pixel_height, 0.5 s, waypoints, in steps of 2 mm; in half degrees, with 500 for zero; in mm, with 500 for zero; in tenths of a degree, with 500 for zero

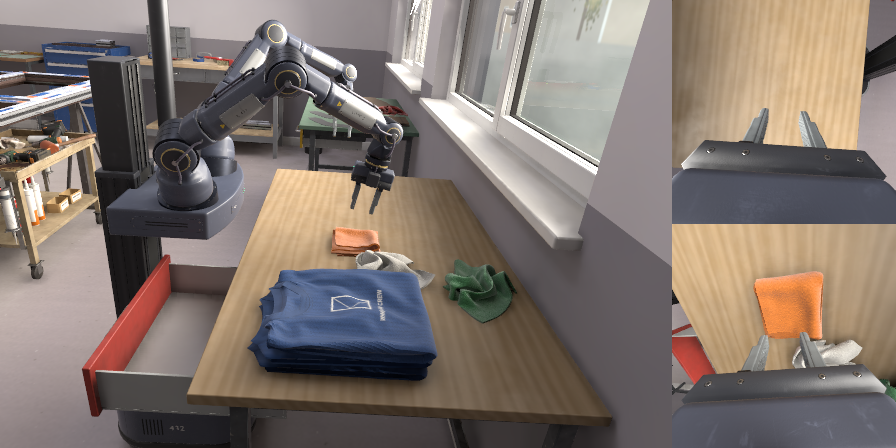R 107 489 1214, -20 98 0, 98 20 -5, 44. L 49 405 1725, 0 91 -42, -100 0 1, 44. Base. Camera 1421, 3 41 91, 100 -7 0

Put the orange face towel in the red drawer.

R373227430501495507500 L341133508500500500500 B500500500
